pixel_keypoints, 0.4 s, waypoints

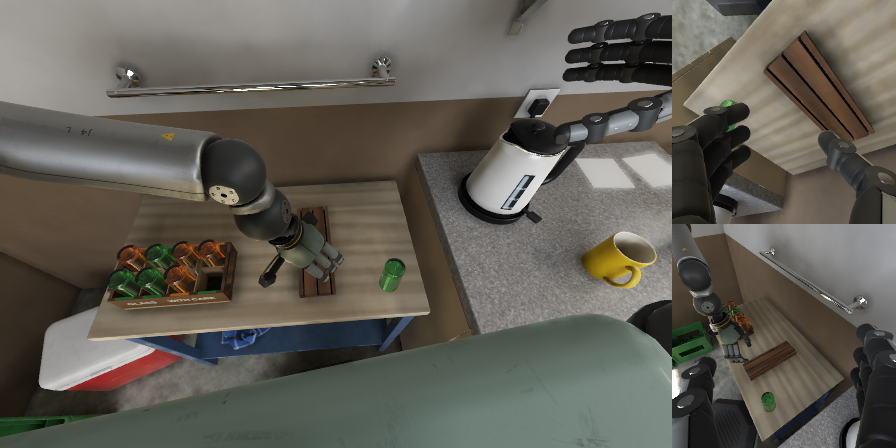R 264 -147 294, -79 -11 60, 45 -78 44, 126, tips 0 -75 145, 23 74 147, 0 74 147, -23 74 147. L -45 69 586, 24 36 90, -76 -51 40, 64, tips 0 42 145, 23 -40 146, 0 -40 147, -23 -40 146. Base. Camera 708, 0 -55 -83

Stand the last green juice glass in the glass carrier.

R896256500736360499744247500t500500500i500500500m500500500r500500500 L539525536531533527560562534t500500500i500500500m500499500r500500500 B500500500
